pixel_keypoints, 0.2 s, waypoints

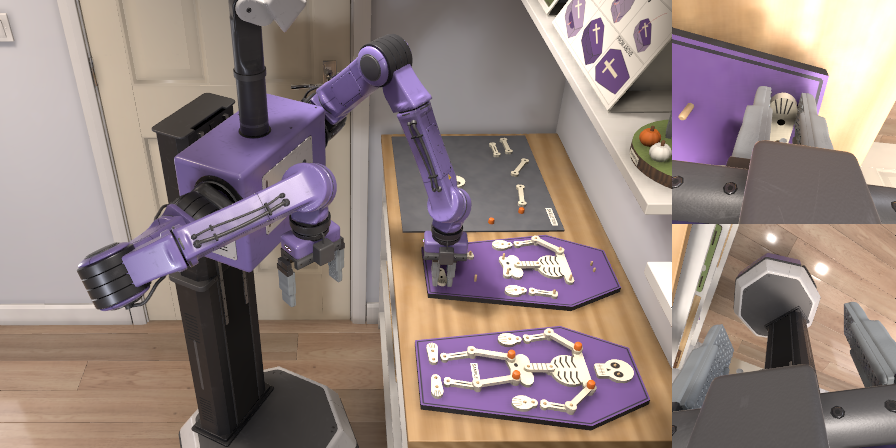R -42 109 1312, 1 81 59, -78 38 -50, 94. L 247 128 1705, 1 81 59, -100 -3 6, 22. Base. Camera 1146, -1 -81 -59

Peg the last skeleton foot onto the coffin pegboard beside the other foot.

R474509500 L607524504599584503609585504 B500500500
